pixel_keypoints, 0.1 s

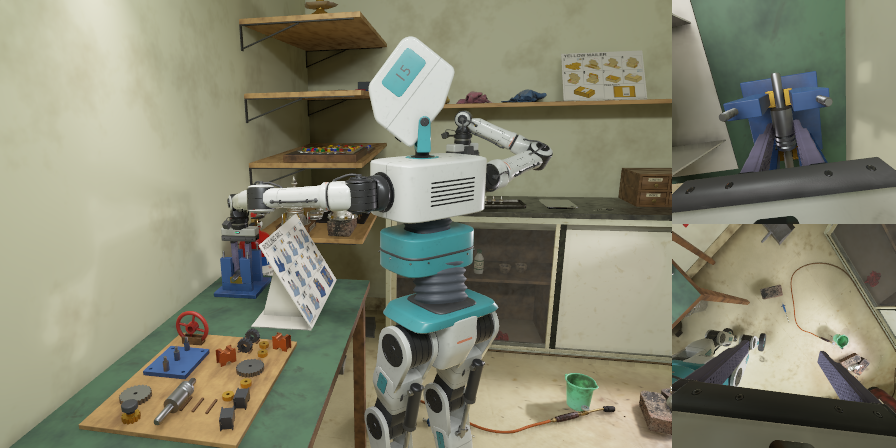R 492 -149 1873, 2 97 24, 86 -14 49, 128. L -346 172 1769, 2 97 23, -98 -2 18, 35. Base. Camera 659, -2 -97 -24

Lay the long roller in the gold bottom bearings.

R624397500 L404521500398567501416568499 B500500500
